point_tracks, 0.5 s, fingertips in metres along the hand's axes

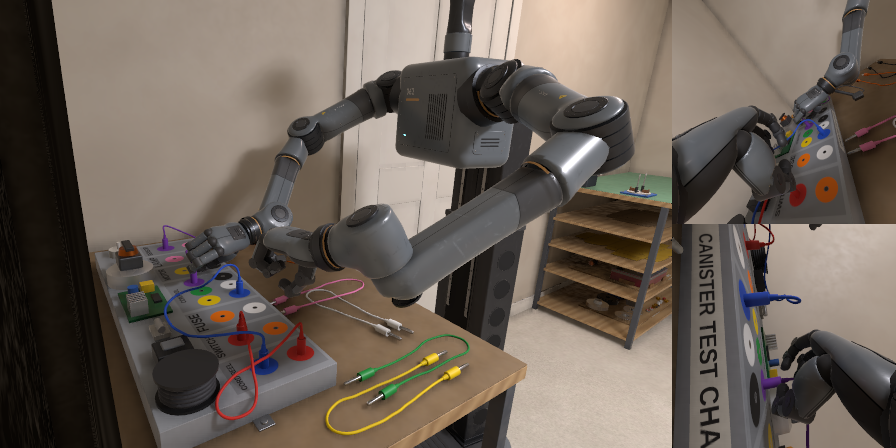R -302 95 844, -82 57 -5, -8 -19 -98, 9, tips 18 28 108, 26 64 109, 6 44 75, -13 40 67. L -100 90 651, -44 74 51, 69 64 -34, 9, tips 17 -28 107, 26 -64 109, 6 -44 75, -13 -40 67. Base. Camera 408, 4 -96 -28
0: (237.7, 235.5, 0.849)
1: (192.9, 269.3, 0.858)
2: (186.8, 268.1, 0.829)
3 thumb: (0.018, 0.028, 0.108)
4 index: (0.026, 0.064, 0.109)
5 middle: (0.006, 0.044, 0.075)
6 ring: (-0.013, 0.040, 0.067)
10: (303.1, 223.7, 0.590)
11: (278.8, 285.2, 0.646)
12: (267.1, 272.5, 0.656)
13 thumb: (0.017, -0.028, 0.107)
14 index: (0.026, -0.064, 0.109)
15 middle: (0.006, -0.044, 0.075)
16 ring: (-0.013, -0.040, 0.067)
base: (0.000, 0.000, 0.000)

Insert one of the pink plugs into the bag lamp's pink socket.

0: (247.2, 225.5, 0.845)
1: (203.0, 259.8, 0.858)
2: (196.8, 258.3, 0.829)
3 thumb: (0.018, 0.029, 0.108)
4 index: (0.026, 0.065, 0.109)
10: (303.1, 223.6, 0.590)
11: (278.9, 285.1, 0.646)
12: (267.0, 272.3, 0.656)
14 index: (0.026, -0.065, 0.109)
